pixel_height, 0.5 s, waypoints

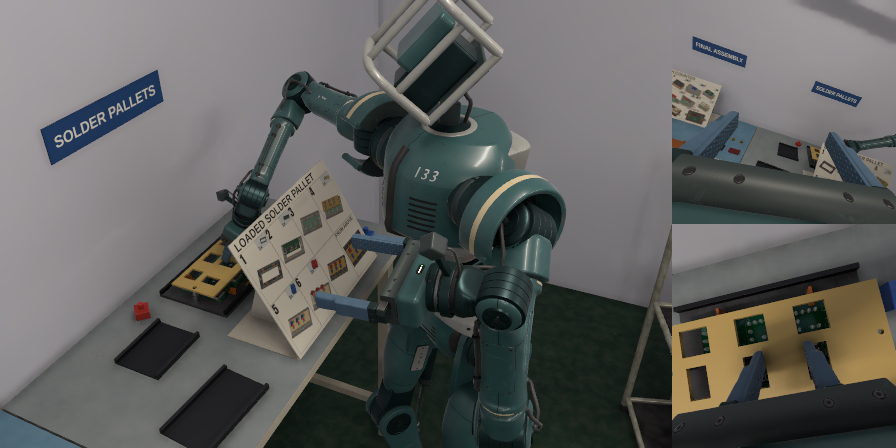R -303 981 1393, -37 91 19, 44 -1 90, 49. L -9 528 700, -91 7 41, 40 -10 91, 110. Base. Camera 1041, -2 55 84, 100 4 0

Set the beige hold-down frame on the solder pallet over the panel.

R231253050500501500490 L343269512 B500500500
